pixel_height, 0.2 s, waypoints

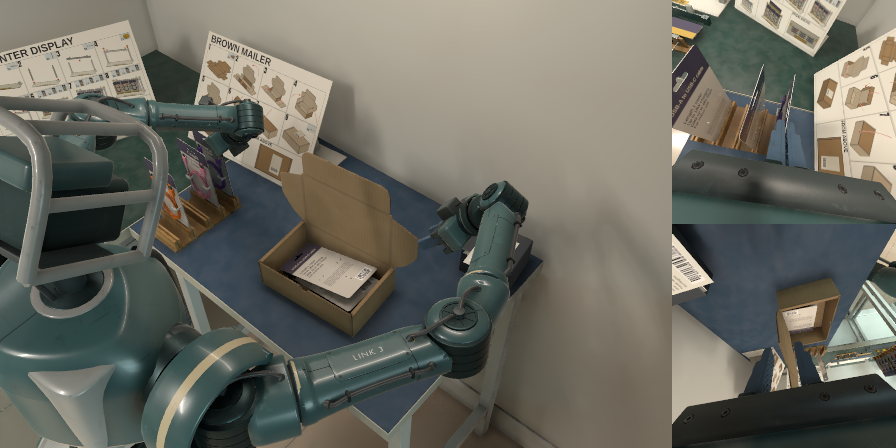R 140 929 860, -49 78 39, -61 1 -79, 29. L -320 964 1199, -51 71 49, 67 -4 75, 1. Base. Camera 1158, -3 72 70, 100 4 0

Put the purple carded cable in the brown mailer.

R430236229 L215146193500500500499 B500500500
